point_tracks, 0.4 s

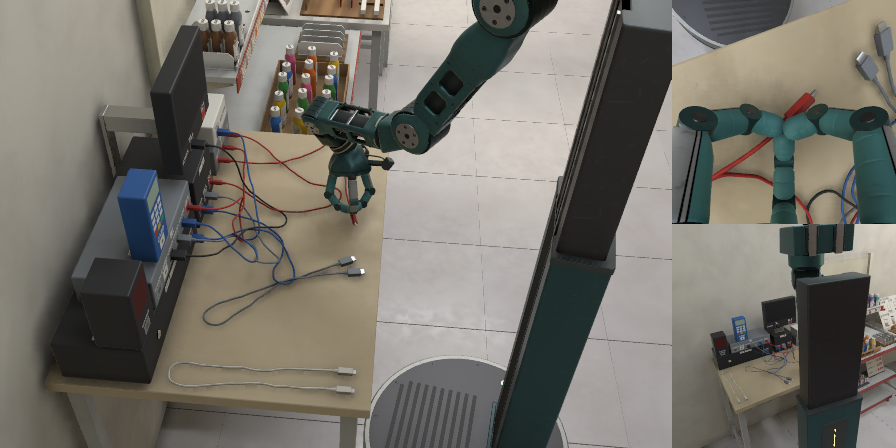R 35 -23 1754, 4 96 29, -81 21 -55, 1, tips 0 -10 136, 8 4 132, -7 4 136. Base. Camera 1220, 1 -72 -69
0: (348.3, 160.6, 1.719)
1: (354.1, 211.9, 1.760)
2: (346.7, 213.7, 1.748)
3: (0.000, -0.010, 0.136)
4: (0.008, 0.004, 0.132)
5: (-0.007, 0.004, 0.136)
base: (0.000, 0.000, 0.000)

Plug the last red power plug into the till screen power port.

0: (348.1, 159.6, 1.719)
1: (353.7, 211.0, 1.759)
2: (346.6, 212.7, 1.748)
3: (0.000, 0.000, 0.130)
4: (0.003, 0.002, 0.129)
5: (0.005, -0.003, 0.127)
